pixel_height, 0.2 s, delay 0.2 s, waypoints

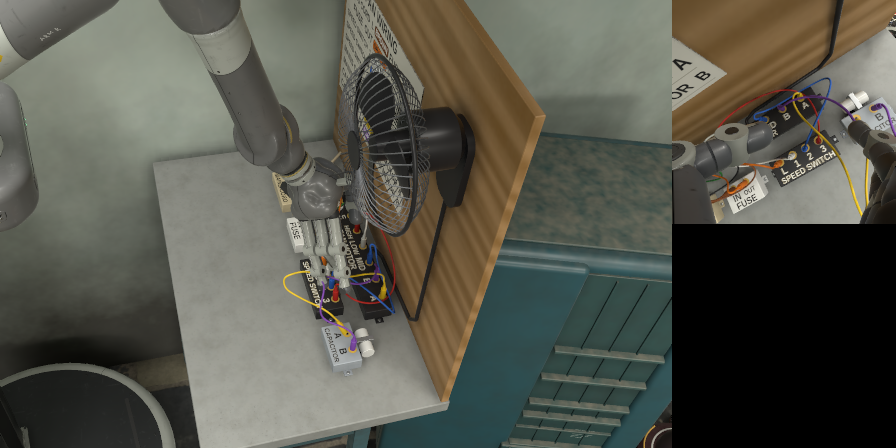R 105 1017 939, 58 81 3, -29 24 -93, 76, tips 0 -23 158, 30 125 157, 0 77 174, -30 111 168. Base. Camera 1211, 5 73 68, 100 -7 0

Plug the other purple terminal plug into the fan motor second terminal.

R354230194500500500503t500499499i500501500m500507501r500488507 B500500500
